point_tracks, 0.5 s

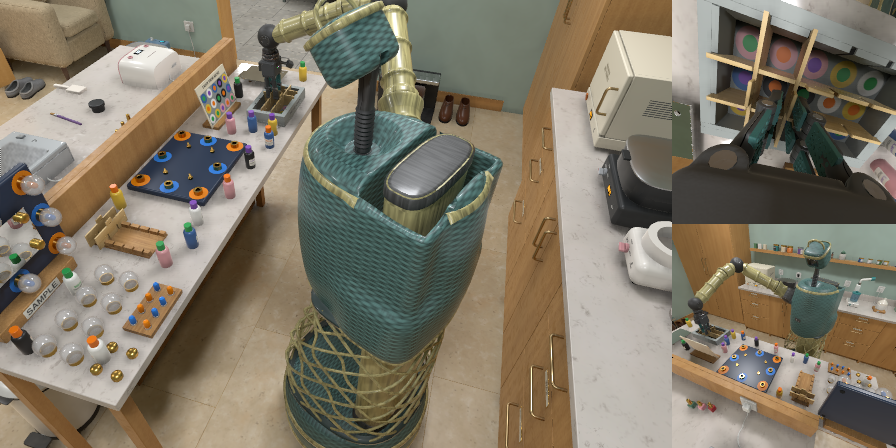R -252 -531 1901, -2 71 70, -28 67 -69, 16. Base. Camera 1015, 2 -71 -70
0: (270.5, 63.9, 1.816)
1: (274.4, 89.9, 1.913)
2: (271.1, 94.2, 1.888)
base: (0.000, 0.000, 0.000)

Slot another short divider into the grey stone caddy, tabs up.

0: (269.6, 53.5, 1.786)
1: (273.5, 80.4, 1.883)
2: (270.1, 84.6, 1.858)
